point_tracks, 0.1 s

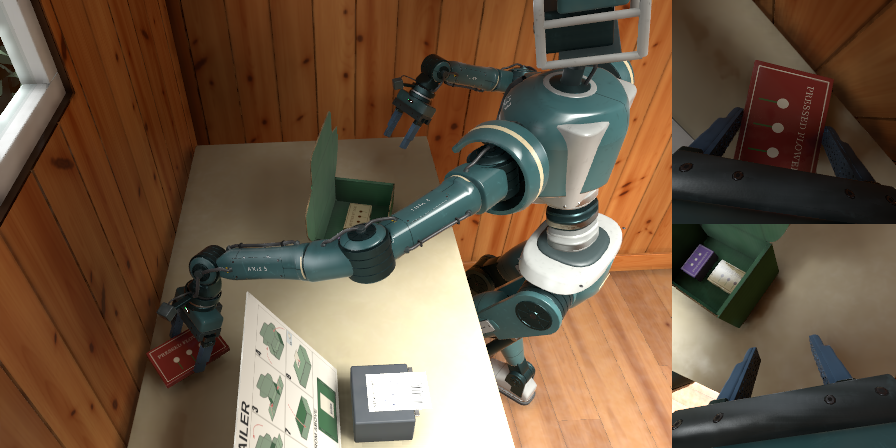R 165 -234 1550, -46 82 33, -56 -56 62, 60. L -299 251 1142, -32 84 44, -62 -54 57, 94. Base. Camera 1023, -2 -73 -69
0: (417.7, 97.8, 1.509)
1: (404.6, 144.1, 1.525)
2: (386.4, 130.5, 1.574)
10: (199.1, 301.2, 1.089)
11: (173.5, 329.3, 1.174)
12: (200.0, 367.0, 1.109)
base: (0.000, 0.000, 0.000)

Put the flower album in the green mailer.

0: (417.6, 97.7, 1.510)
1: (404.7, 144.1, 1.525)
2: (386.4, 130.4, 1.574)
10: (200.8, 300.1, 1.090)
11: (176.4, 329.3, 1.174)
12: (199.9, 364.1, 1.113)
